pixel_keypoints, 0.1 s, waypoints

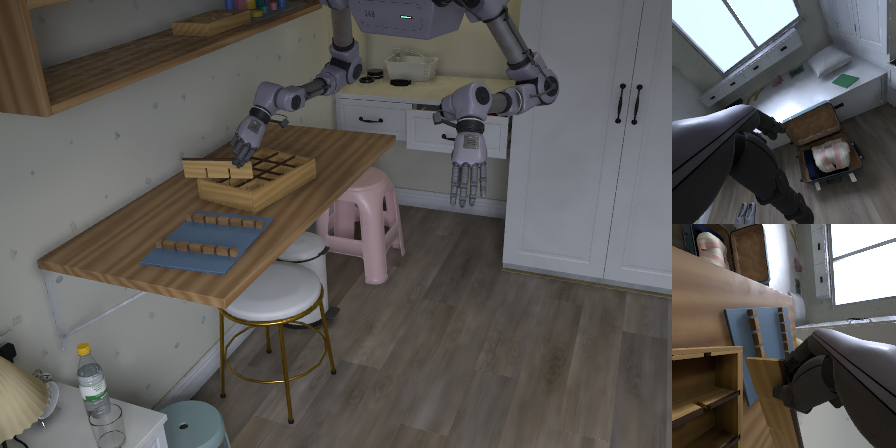R -290 -184 2048, -58 72 38, 5 50 -87, 0, tips 16 40 124, 21 55 125, 5 51 125, -11 40 63, -27 36 54. L 287 -76 1618, -1 91 41, 18 -40 90, 96, tips 15 12 123, 26 -105 124, 5 -106 125, -16 -106 122, -40 -102 103. Base. Camera 1757, -4 -90 -44

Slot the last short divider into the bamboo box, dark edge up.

R431360503412400511410405511t505532484i499483493m500483490r500501500l500500500 L625377500 B500500500
